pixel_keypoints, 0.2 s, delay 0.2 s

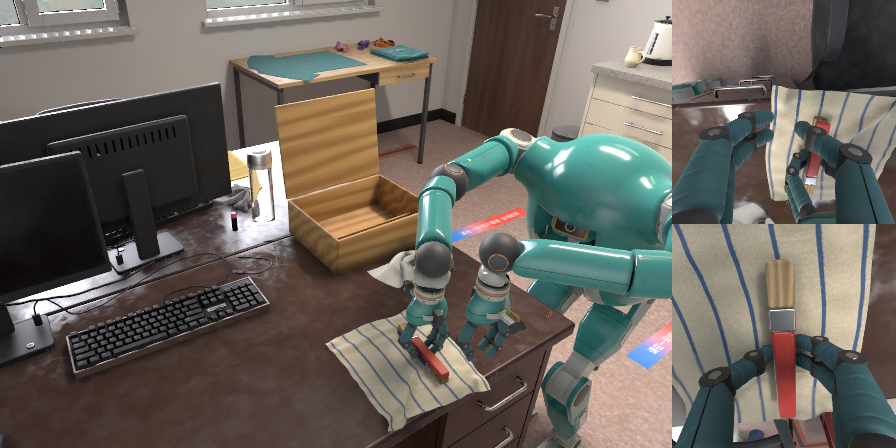R 184 271 1100, -1 86 51, 90 -21 38, 19, tips 0 -18 145, 12 18 147, -12 18 146. L 284 252 1017, -2 86 51, -89 22 -40, 23, tips 0 21 145, 12 -19 147, -12 -19 147. Base. Camera 810, 1 -86 -51

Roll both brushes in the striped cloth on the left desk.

R589619497579687500588681495t500511496i500491497m500492497 L651617500631693499650681501t500500501i500500500m500499500
